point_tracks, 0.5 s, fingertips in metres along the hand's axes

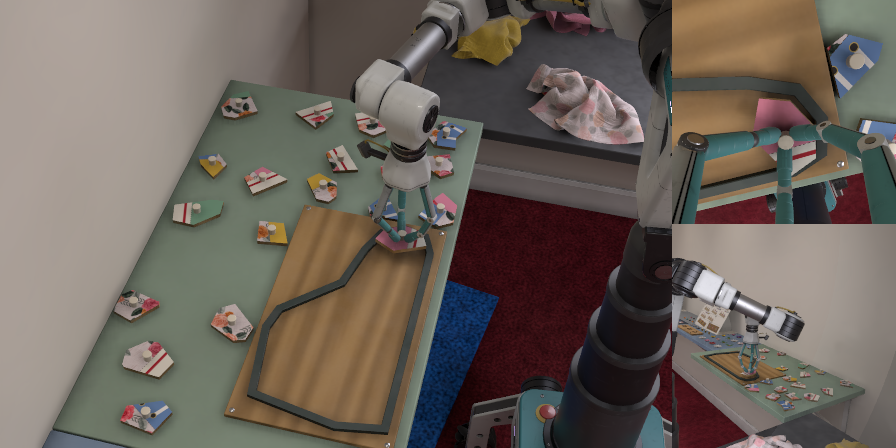R 118 18 1856, -1 68 73, 87 -36 35, 10, tips 0 -10 199, 11 6 199, -9 6 199. Base. Camera 1420, 1 -68 -73
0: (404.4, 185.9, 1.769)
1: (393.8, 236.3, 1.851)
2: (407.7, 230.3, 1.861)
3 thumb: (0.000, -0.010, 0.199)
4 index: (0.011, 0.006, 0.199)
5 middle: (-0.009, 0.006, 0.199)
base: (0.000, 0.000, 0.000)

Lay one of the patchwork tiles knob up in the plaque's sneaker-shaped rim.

0: (403.9, 192.0, 1.782)
1: (395.6, 240.4, 1.866)
2: (405.1, 236.5, 1.873)
3 thumb: (0.000, -0.005, 0.197)
4 index: (0.003, 0.003, 0.196)
5 middle: (-0.002, 0.001, 0.196)
